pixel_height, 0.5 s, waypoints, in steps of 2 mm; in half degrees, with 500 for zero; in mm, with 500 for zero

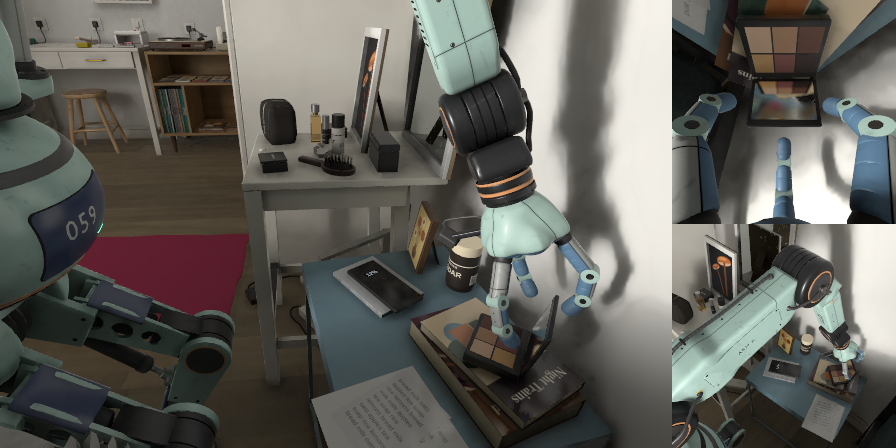R 264 307 347, 41 87 -27, 84 -24 49, 81, tips 0 -67 146, 49 28 147, -19 11 143. Camera 917, 0 48 87, 100 -1 0

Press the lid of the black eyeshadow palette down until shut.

R528318291501500502484t500519500i481489500m488506503
